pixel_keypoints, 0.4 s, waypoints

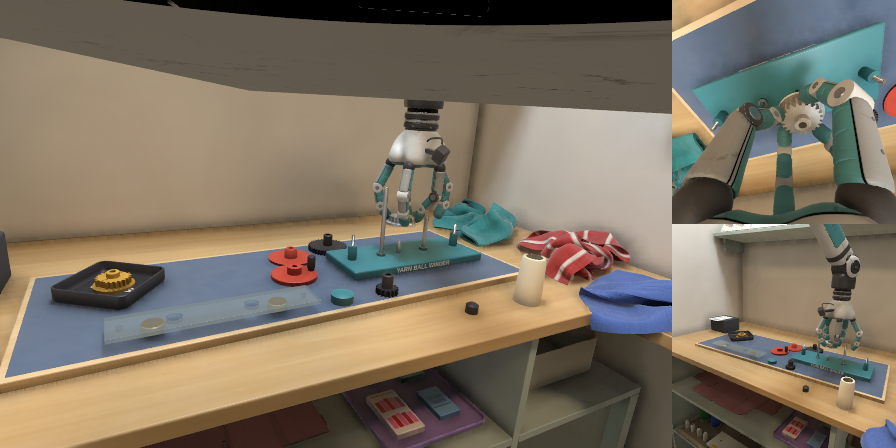R 138 -19 774, -5 96 27, -71 -23 67, 33, tips 0 -11 147, 37 -12 147, 26 35 148, -11 16 150, -58 -19 147. Camera 289, 5 -96 -27

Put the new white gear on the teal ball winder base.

R579406508582507515565499502t500504498i495503498m497494499r503497499l500500500
